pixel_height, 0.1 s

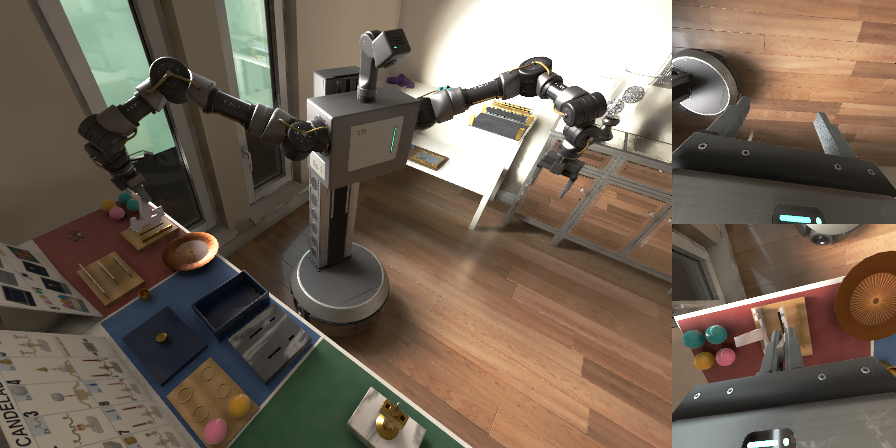R -613 672 835, 12 98 17, 80 0 -60, 5. L 775 598 890, 0 100 0, 68 0 -73, 90. Camera 833, 3 67 74, 100 -5 0

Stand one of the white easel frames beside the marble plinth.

R144202184498486497495 L546187234500500500500
